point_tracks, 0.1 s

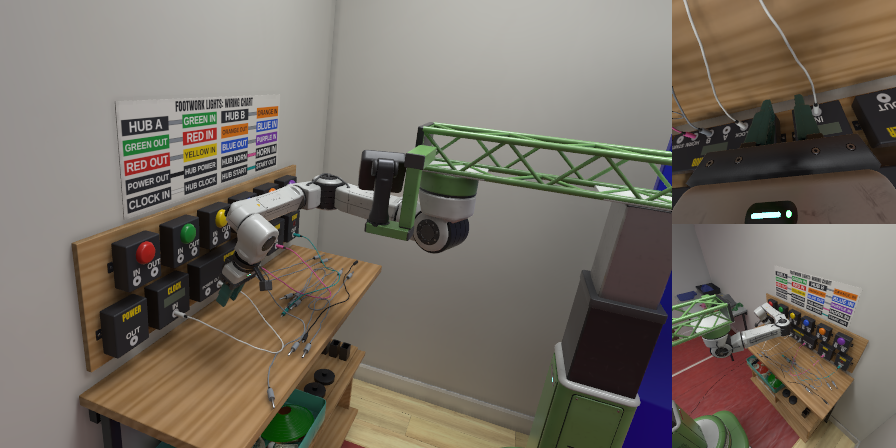R -288 194 1180, -46 75 47, -46 25 -85, 30. Base. Camera 753, 9 -94 -33
0: (242.6, 264.0, 1.123)
1: (232.5, 292.5, 1.201)
2: (219.9, 299.9, 1.159)
base: (0.000, 0.000, 0.000)

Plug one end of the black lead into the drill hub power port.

0: (258.1, 259.2, 1.175)
1: (250.5, 286.3, 1.258)
2: (237.2, 292.5, 1.218)
